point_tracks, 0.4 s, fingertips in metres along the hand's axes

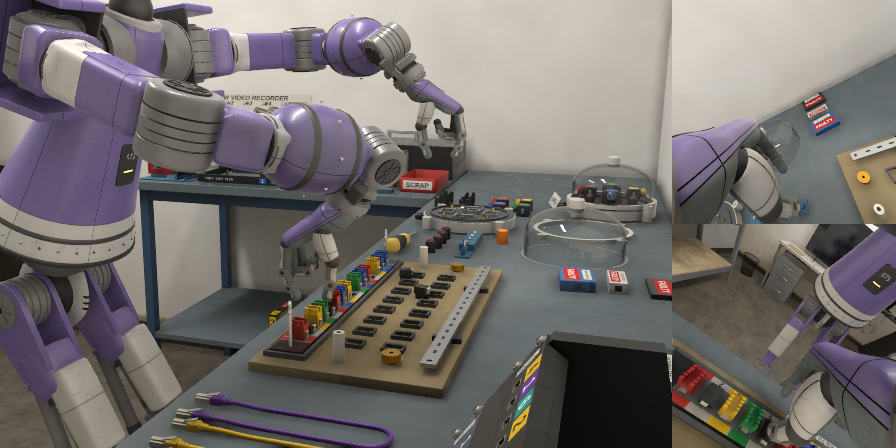R -37 100 1101, 6 98 20, -94 -1 34, 19, tips 14 23 125, 15 70 125, 7 44 74, -10 40 66. L 198 -136 1411, 1 98 21, -100 -1 8, 19, tips 15 -23 125, 15 -70 125, 6 -43 74, -10 -40 66. Base. Camera 384, 0 -98 -21
0: (304.1, 211.2, 1.077)
1: (322.3, 291.9, 1.094)
2: (297.4, 290.8, 1.107)
3 thumb: (0.014, 0.023, 0.125)
4 index: (0.015, 0.070, 0.125)
5 middle: (0.007, 0.044, 0.074)
6 ring: (-0.010, 0.040, 0.066)
10: (441.8, 86.0, 1.386)
11: (429.8, 150.7, 1.413)
12: (450.7, 150.8, 1.409)
13 thumb: (0.015, -0.023, 0.125)
14 index: (0.015, -0.070, 0.125)
15 middle: (0.006, -0.043, 0.074)
16 ring: (-0.010, -0.040, 0.066)
base: (0.000, 0.000, 0.000)

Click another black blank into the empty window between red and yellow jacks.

0: (304.6, 189.4, 1.064)
1: (322.2, 271.7, 1.080)
2: (298.3, 270.3, 1.096)
3 thumb: (0.015, 0.023, 0.124)
6 ring: (-0.010, 0.040, 0.065)
10: (439.3, 89.6, 1.374)
11: (427.1, 154.7, 1.401)
12: (448.5, 154.8, 1.398)
13 thumb: (0.015, -0.023, 0.124)
14 index: (0.014, -0.072, 0.125)
15 middle: (0.006, -0.044, 0.073)
16 ring: (-0.010, -0.041, 0.065)
